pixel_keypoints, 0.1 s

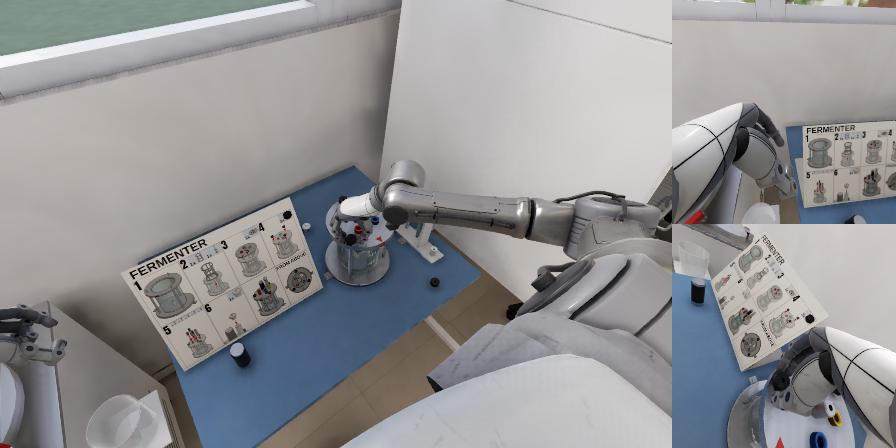R 41 36 841, 2 66 75, -96 -21 21, 32, tips 15 27 134, 26 75 135, 7 75 135, -12 45 65. L -439 173 507, 39 24 89, 72 52 -46, 18, tips 16 -27 122, 18 -75 123, 7 -47 80, -11 -43 71. Base. Head -34 48. Camera 1617, 0 -67 -74

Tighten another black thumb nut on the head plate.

R517469502523516510507519492t501504500i500497500m500496500r501498506 L126670500226673502220652498t500500500i500500500m500500500r500499500 B500500500 E500500
